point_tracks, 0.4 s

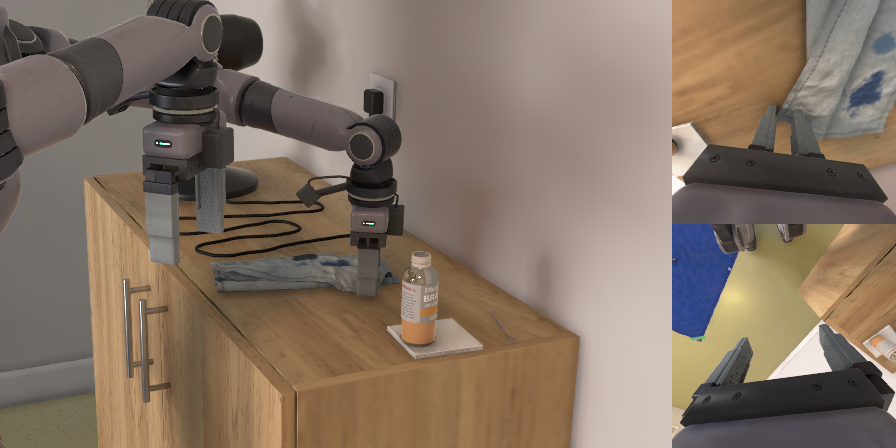R -151 12 1146, -2 95 31, 32 -29 90, 94. L 46 82 1578, -2 93 36, 9 -36 93, 24. Camera 584, 2 -95 -31
0: (184.4, 119.5, 1.109)
1: (161.6, 251.7, 1.095)
2: (211.0, 218.5, 1.197)
10: (370.0, 201.3, 1.535)
11: (368.2, 275.1, 1.598)
12: (366.3, 287.7, 1.558)

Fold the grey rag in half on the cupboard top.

10: (369.6, 206.9, 1.538)
11: (368.0, 280.2, 1.601)
12: (366.1, 293.0, 1.561)
